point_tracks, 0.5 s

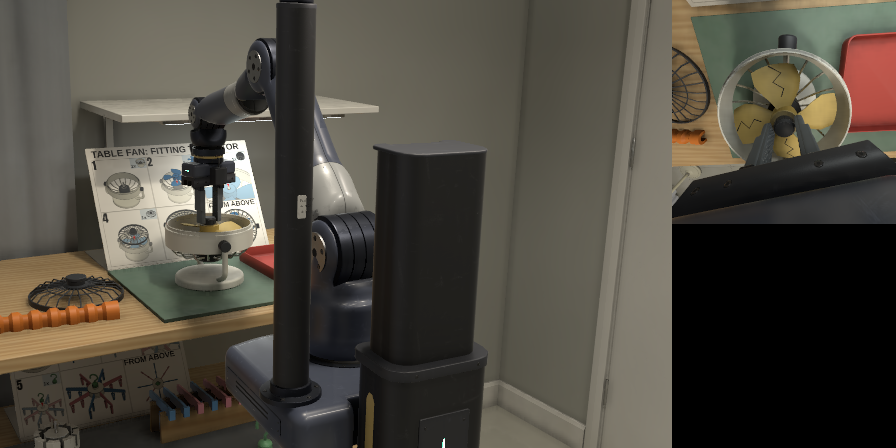R -276 -16 1814, -3 97 23, 70 -14 70, 31. Base. Camera 1416, 3 -97 -24
0: (207.6, 161.0, 1.786)
1: (198.3, 217.2, 1.796)
2: (217.4, 214.0, 1.832)
base: (0.000, 0.000, 0.000)

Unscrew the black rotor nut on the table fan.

0: (207.2, 161.5, 1.787)
1: (204.1, 216.9, 1.807)
2: (211.2, 215.5, 1.821)
